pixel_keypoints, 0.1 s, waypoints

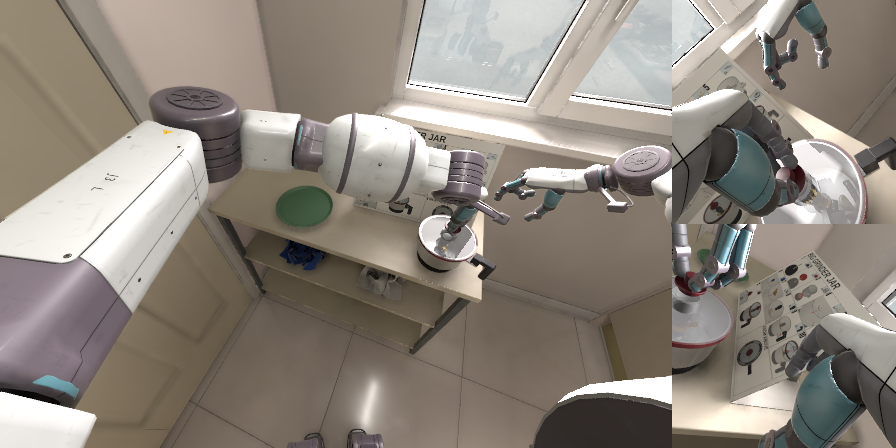R 529 -53 743, -12 53 84, -73 -62 28, 50, tips 21 10 153, 21 106 154, 9 55 93. L 325 -4 680, 2 61 79, -69 58 -43, 12, tips 21 -41 154, 34 -73 155, 9 -75 154. Base. Camera 1524, 0 -63 -78

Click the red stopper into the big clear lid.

R710431499687481501668462497t499501500i500500500m500500500 L636452509616503511620495504t501490497i499505498m500505498 B500500500
